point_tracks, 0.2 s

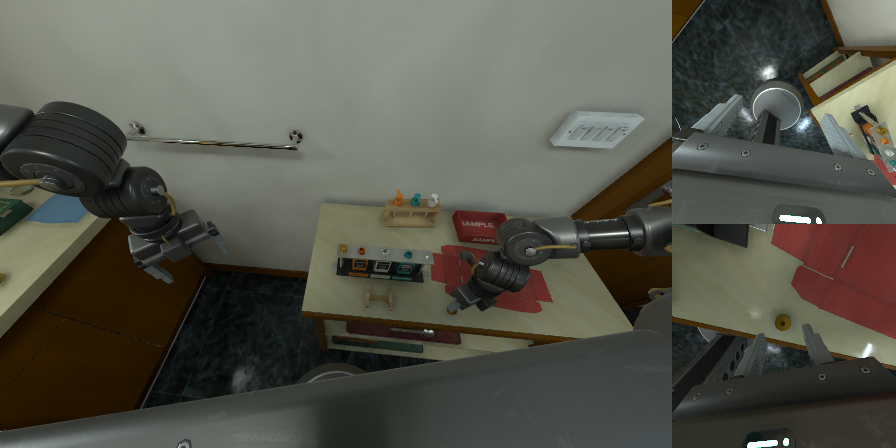R 360 231 649, 0 62 78, 92 -30 24, 50. L -304 83 490, 0 62 79, 81 -46 36, 110. Camera 1539, 0 -62 -79
0: (480.1, 286.2, 0.555)
1: (449.4, 307.5, 0.641)
2: (468.6, 298.3, 0.658)
10: (162.8, 227.9, 0.396)
11: (225.3, 246.1, 0.514)
12: (163.7, 277.2, 0.467)

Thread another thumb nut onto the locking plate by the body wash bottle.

0: (479.2, 286.6, 0.558)
1: (448.8, 307.7, 0.644)
2: (467.9, 298.5, 0.660)
10: (162.9, 227.8, 0.396)
11: (225.4, 246.1, 0.514)
12: (163.8, 277.1, 0.467)
